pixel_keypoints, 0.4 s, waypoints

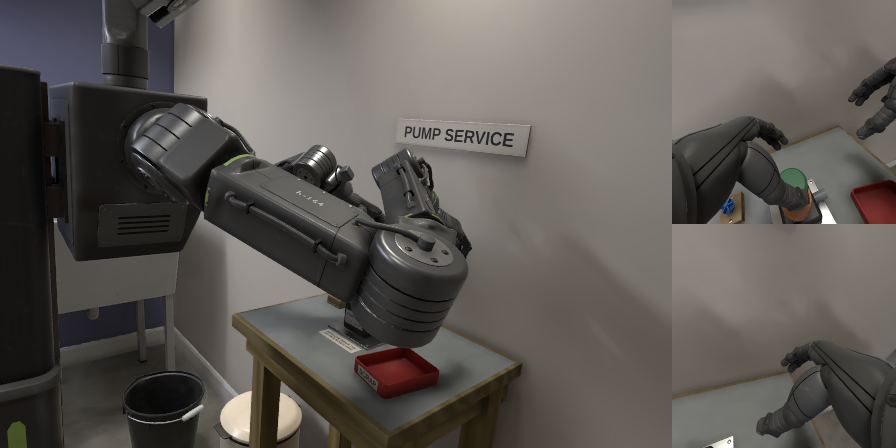R 185 54 815, -7 74 67, 100 8 1, 70, tips 13 -2 104, 20 81 106, 5 80 105, -8 34 56, -18 33 50. L 83 41 902, 25 95 -19, -76 7 -64, 61, tips 13 -2 104, 20 -76 106, 5 -76 105, -8 -34 56, -18 -33 50. Camera 421, 9 -97 -21

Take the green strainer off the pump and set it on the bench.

R613468500572538500622544500t500500500i500500500m500500500r500500500l500500500 L519485514521570517545563512t500499500i500499500m500500500r500500500l499500500
